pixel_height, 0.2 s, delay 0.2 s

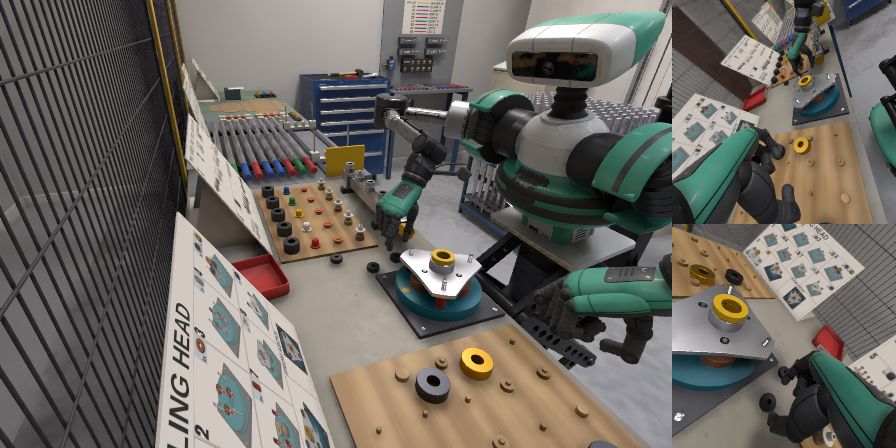R 149 432 705, -1 100 -1, -72 -1 -70, 27, tips 15 18 124, 16 76 125, 6 44 74, -10 40 66, -21 39 60. L 304 337 316, 0 100 0, 75 0 -66, 23, tips 16 -20 106, 17 -73 107, 6 -44 74, -10 -40 67, -22 -39 60. Base. Camera 480, 1 48 88, 100 -1 0

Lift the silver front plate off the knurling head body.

R398233068500500500501t500500500m500500500r500500500l500500500 L577341143500500500501t500500500i500500500m500500499r500500500l500500500 B500500500
